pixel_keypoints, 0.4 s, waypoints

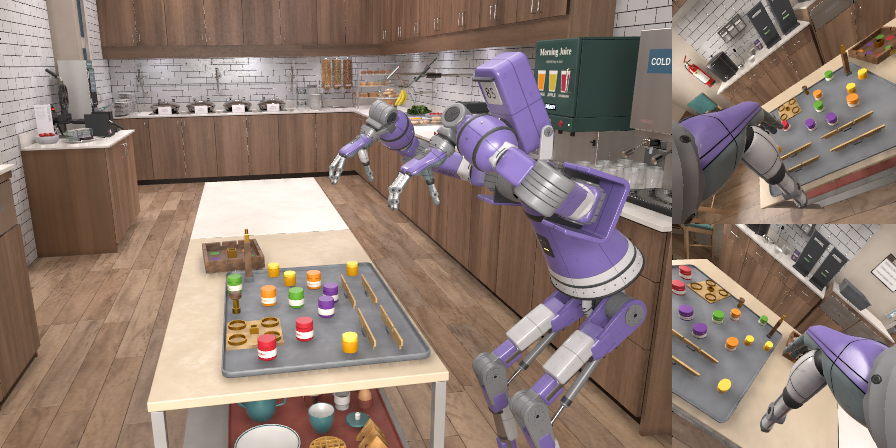R 52 -138 1780, 2 96 27, -97 9 -24, 96, tips 15 -12 123, 21 106 124, 4 106 125, -13 107 122. L 195 -54 1424, 2 96 27, 97 -8 24, 96, tips 15 12 123, 21 -106 124, 4 -106 125, -13 -107 122. Base. Camera 632, -2 -96 -27

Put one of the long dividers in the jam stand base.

R515374500 L578394500 B524453552
